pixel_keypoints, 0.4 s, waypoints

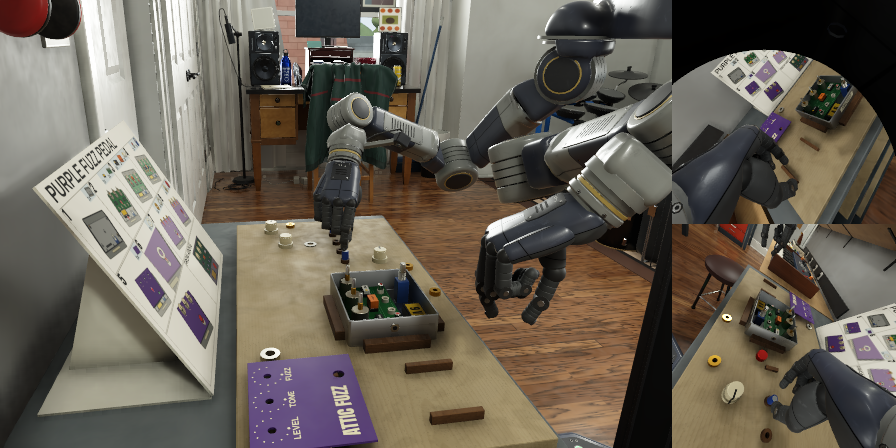R 18 28 936, -2 95 31, -17 31 -94, 10, tips 15 29 124, 15 66 125, 7 44 75, -10 41 66, -21 39 60. L 188 91 559, -4 94 35, 97 12 -22, 12, tips 15 -28 125, 15 -66 126, 6 -44 74, -10 -40 66, -21 -39 60. Base. Camera 405, 1 -94 -34

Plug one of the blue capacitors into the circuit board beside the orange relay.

R510442509t500499500i500500500m500500500r500500499l500500500 L690466500690628499655620501t500500500i500500500m500500500r500500500l501500500 B500500500
